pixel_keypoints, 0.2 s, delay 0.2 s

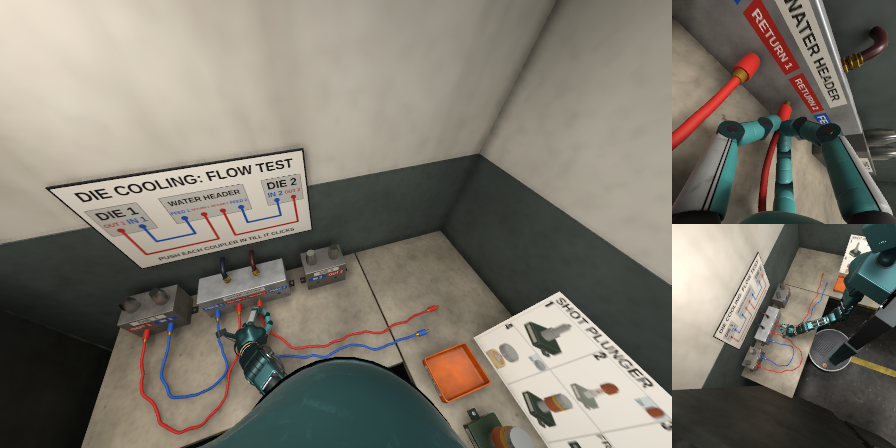R -274 312 802, -7 -42 90, 85 -51 -17, 3, tips 0 -13 152, 3 2 147, -11 7 152. Base. Camera 852, 0 -68 -73

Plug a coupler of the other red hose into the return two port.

R414669505422626504424624506t500515492i491495494m519489488 B500500500
